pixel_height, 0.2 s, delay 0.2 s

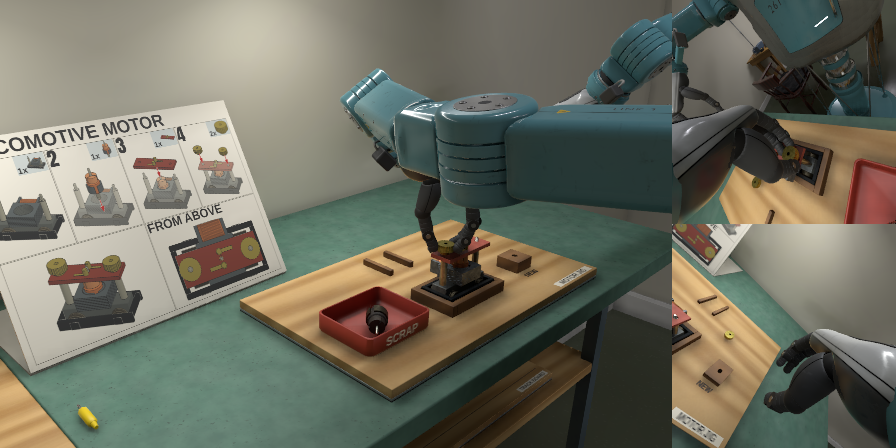R 356 301 1033, 0 100 0, -69 0 73, 42, tips 15 18 124, 24 76 126, 7 75 125. L 157 359 861, 0 100 1, -99 0 -12, 17, tips 16 -31 124, 24 -63 125, 6 -62 124. Base. Camera 472, 0 36 93, 100 -1 0

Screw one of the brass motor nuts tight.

R553169170500500500499t500500500i500500500m500500500 L445239116499493501504t500502500i500498500m500498500 B500500500
